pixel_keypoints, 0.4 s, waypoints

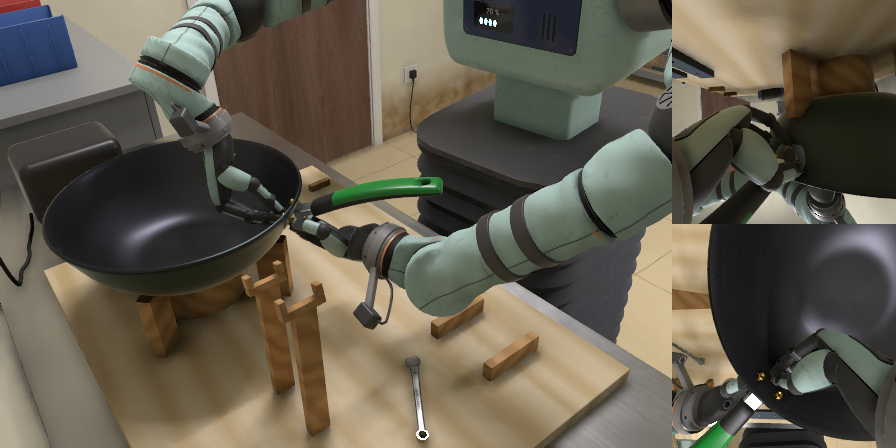R -73 -15 736, 89 45 6, -40 72 57, 0, tips 11 38 103, 18 43 105, 4 44 105. L -56 -9 738, -89 -46 -6, 9 -4 -100, 1, tips 18 -28 90, 18 -48 92, 6 -36 56. Base. Camera 1397, -7 -83 -56

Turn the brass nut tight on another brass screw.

R354417500t502504499i499497499m500498499 L543540489450497498456480501t497504501i498495500m500500504 B500500500
